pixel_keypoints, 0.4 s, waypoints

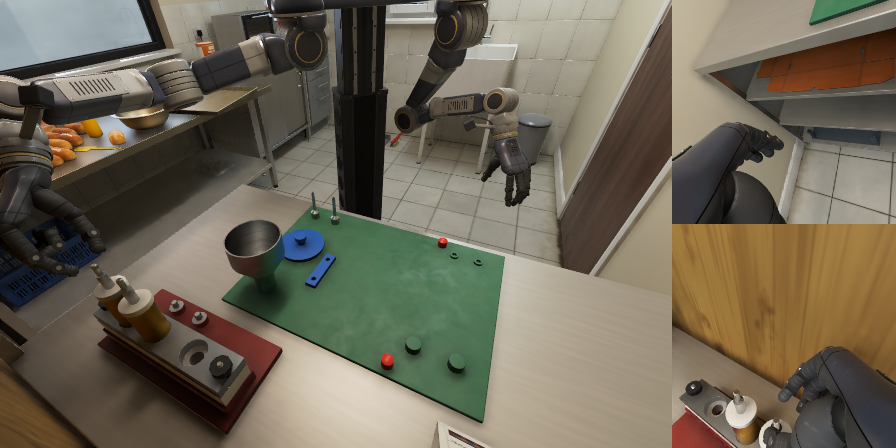R -352 45 419, 60 70 40, -21 62 -76, 16, tips 15 25 124, 15 69 125, 7 43 74, -10 41 66, -21 39 59. L 459 -98 863, 3 72 69, -26 -66 70, 96, tips 15 12 123, 21 -106 124, 4 -106 125, -13 -107 122, -28 -104 102. Base. Camera 1321, -6 -78 -63

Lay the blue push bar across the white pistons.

R154448493256530498232560489t500499501i500501501m500500501r500500500l500500500 L674392500
